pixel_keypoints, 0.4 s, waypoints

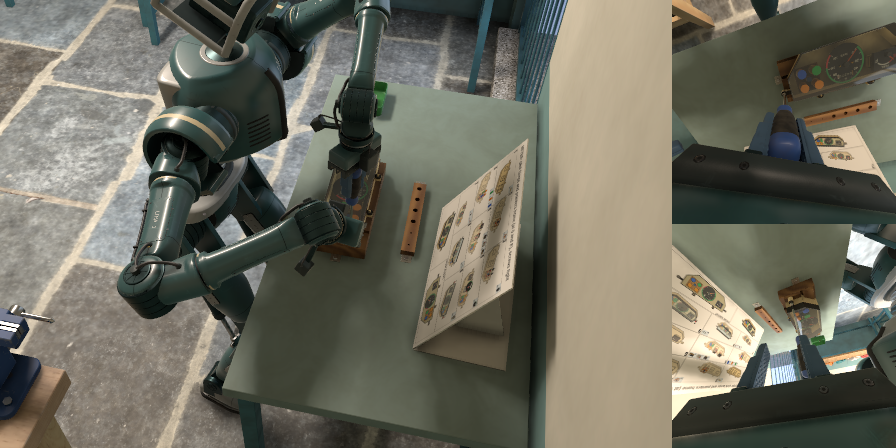R 14 8 1357, 22 5 98, -93 -29 22, 42. L 35 -78 1467, -3 68 73, 66 -54 53, 29. Base. Camera 1256, 3 -68 -74

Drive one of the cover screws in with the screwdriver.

R492501500522512500491498500 L519379499515439495517449504 B500500500
